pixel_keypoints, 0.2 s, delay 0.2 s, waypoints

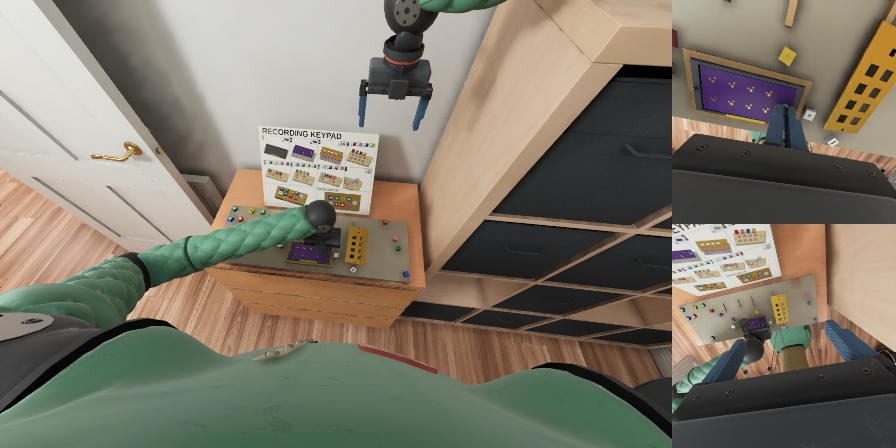R 119 -229 556, 0 55 84, 100 8 -5, 110. L -39 90 838, 2 53 85, 100 7 -6, 5. Camera 803, 0 -54 -84

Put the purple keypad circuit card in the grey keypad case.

R563260501 L485513504493539503483537504
